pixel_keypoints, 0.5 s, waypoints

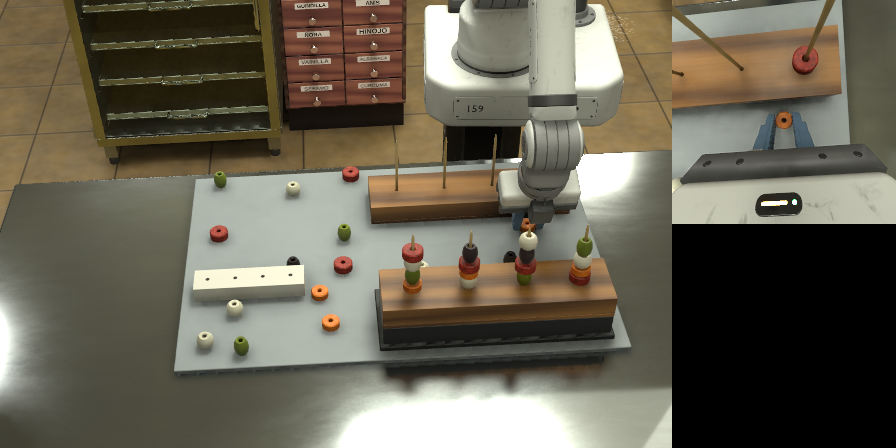R 293 -5 1522, 3 45 89, 100 -6 0, 24. Camera 1930, -4 -76 -65

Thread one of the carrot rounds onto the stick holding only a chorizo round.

R704409489680471490702469490
